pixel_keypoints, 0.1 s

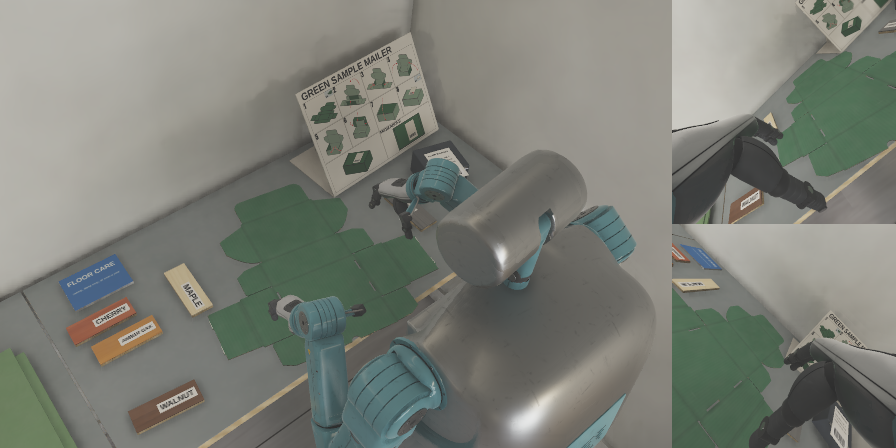R 123 -13 1528, -1 66 75, -62 -60 51, 96, tips 15 -12 123, 21 106 124, 4 106 125. L -79 221 1388, -1 66 75, 62 60 -51, 96, tips 29 5 125, 21 -109 123, 4 -109 125. Base. Camera 2181, 1 -66 -75

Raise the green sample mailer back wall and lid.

R558434500 L458611500471681507450643493t549419466i505470479m500462483 B500500500
